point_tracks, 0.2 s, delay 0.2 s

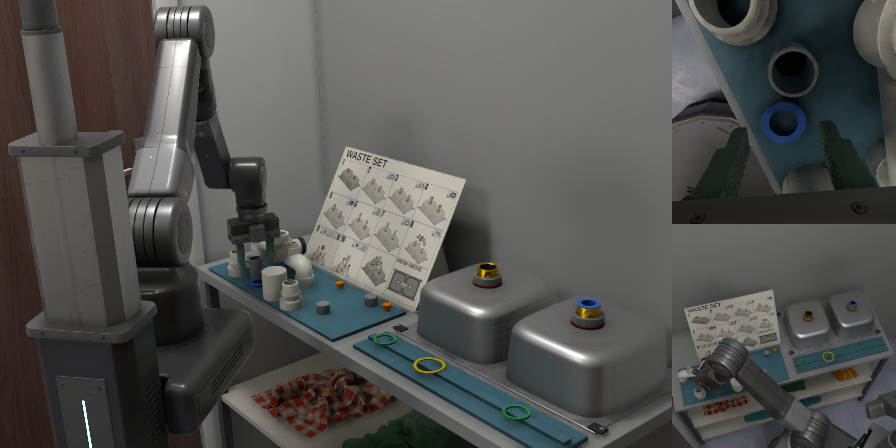R -182 100 1969, 5 94 33, 94 -15 31, 53. Base. Camera 781, -5 -94 -33
0: (251.8, 217.2, 1.930)
1: (240.4, 269.4, 1.958)
2: (271.2, 264.1, 1.981)
base: (0.000, 0.000, 0.000)

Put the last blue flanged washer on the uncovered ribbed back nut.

0: (252.0, 220.4, 1.932)
1: (240.6, 272.5, 1.960)
2: (271.4, 267.1, 1.983)
